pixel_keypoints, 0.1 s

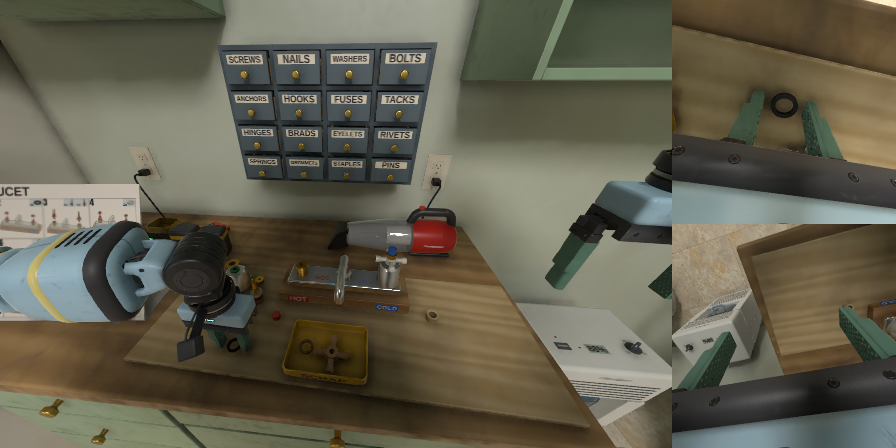R 340 71 276, 0 85 53, -99 -7 10, 110. L -201 231 438, -1 84 54, -99 -8 11, 41. Base. Head 7 32. Camera 453, 0 -84 -54

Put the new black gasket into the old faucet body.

R852451500832592500715577500 L380615500387672498408677502 B500500500
